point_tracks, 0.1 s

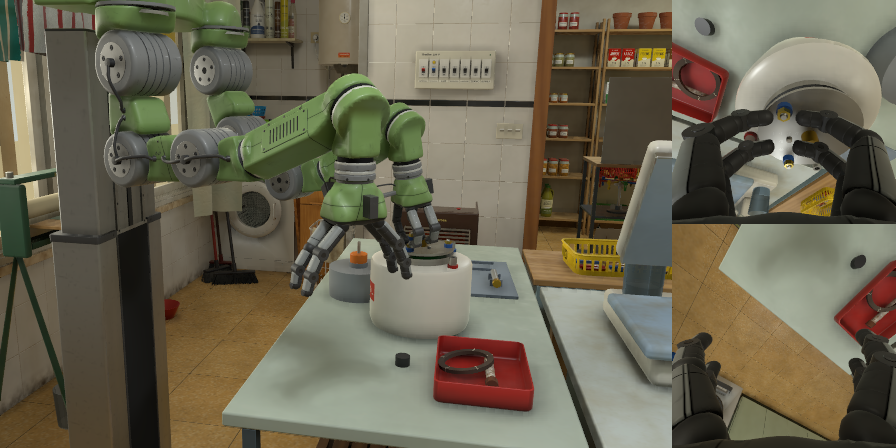R 25 83 909, -1 98 22, 87 -10 49, 126, tips 19 -85 140, 18 85 140, -18 85 140, -18 -85 140. L 173 44 1285, 17 95 26, -29 -21 93, 21, tips 19 19 130, 18 -19 130, -18 -18 130, -18 17 130. Base. Camera 503, 1 -98 -21
0: (353.4, 199.7, 0.882)
1: (308.2, 286.2, 0.873)
2: (392.1, 272.2, 0.944)
3: (0.019, -0.085, 0.140)
4: (0.018, 0.085, 0.140)
5: (-0.018, 0.085, 0.140)
6: (-0.018, -0.085, 0.140)
10: (409.3, 188.9, 1.254)
11: (413.0, 241.5, 1.305)
12: (421.2, 246.2, 1.266)
13: (0.019, 0.019, 0.130)
14: (0.018, -0.019, 0.130)
15: (-0.018, -0.018, 0.130)
16: (-0.018, 0.017, 0.130)
base: (0.000, 0.000, 0.000)

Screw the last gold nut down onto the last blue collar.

0: (353.4, 199.5, 0.882)
1: (308.2, 286.0, 0.873)
2: (392.0, 272.0, 0.945)
10: (409.4, 189.1, 1.254)
11: (412.2, 241.6, 1.305)
12: (421.4, 246.2, 1.268)
16: (-0.018, 0.018, 0.130)
